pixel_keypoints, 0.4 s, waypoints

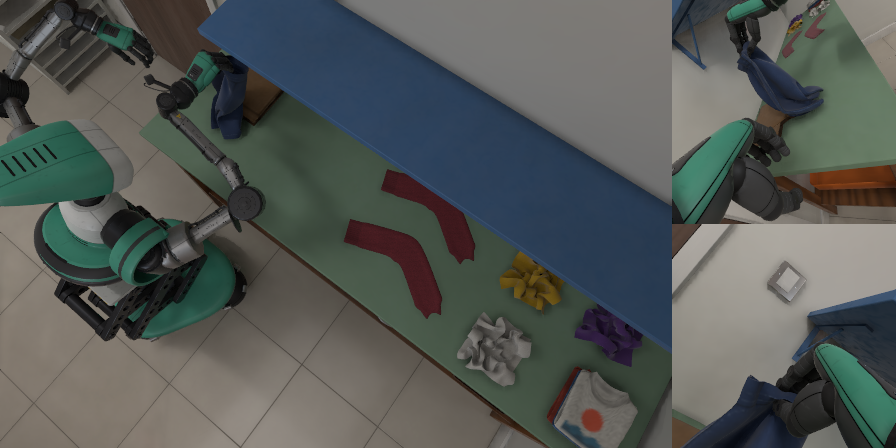R -332 -471 1137, 44 -38 81, 41 -72 -56, 0, tips 14 35 122, 21 49 125, 3 47 126, -12 47 122, -27 49 110. L -640 -526 1263, 17 31 94, -96 -17 23, 43, tips 15 -18 124, 21 -76 126, 4 -76 125, -13 -76 121, -27 -78 109. Base. Camera 1219, 0 -27 -96

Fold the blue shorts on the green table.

R339261446372267454373258454t507531484i497476487m502488493r500500500l500500500 L278216500295257501313259499t499501500i500500500m500500500r499501501l500501500 B500501500
